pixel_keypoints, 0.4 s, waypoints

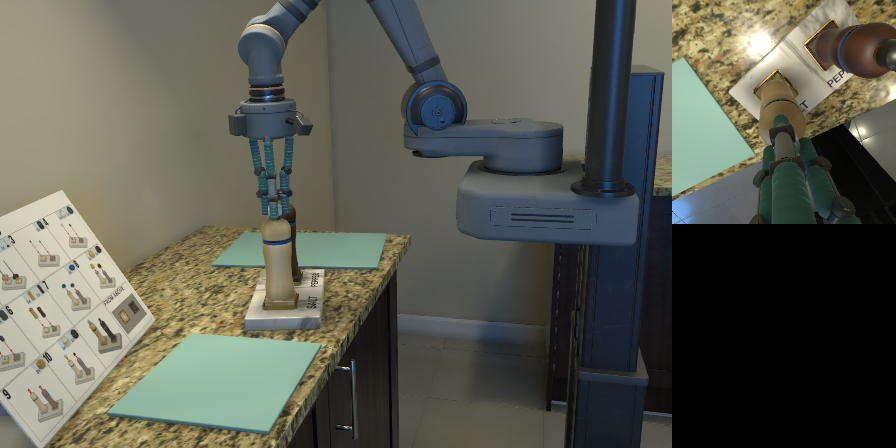R -113 -28 1218, 4 96 28, 0 -28 96, 25. Base. Camera 512, -4 -96 -27

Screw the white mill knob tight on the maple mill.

R433380501434479506442472496 B500500500
